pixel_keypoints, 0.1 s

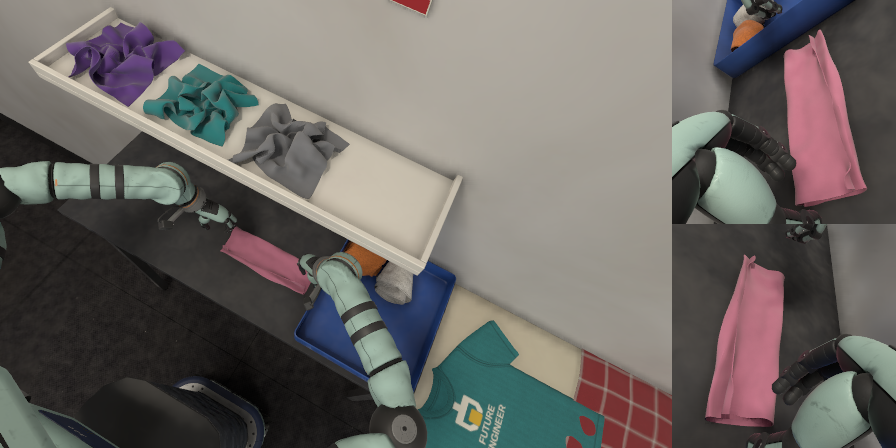R -65 136 906, -4 55 83, -56 -70 44, 36, tips 13 15 105, 18 63 105, 3 64 106. L -310 10 938, -25 44 86, -97 -9 -23, 36, tips 12 -15 104, 18 -63 105, 3 -64 105. Base. Camera 1776, 12 -45 -89

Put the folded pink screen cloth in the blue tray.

R472544512477586517466566509t500504499i500498499m500498499 L381475522377505525395509517t500497500i500503500m500501500 B500500500
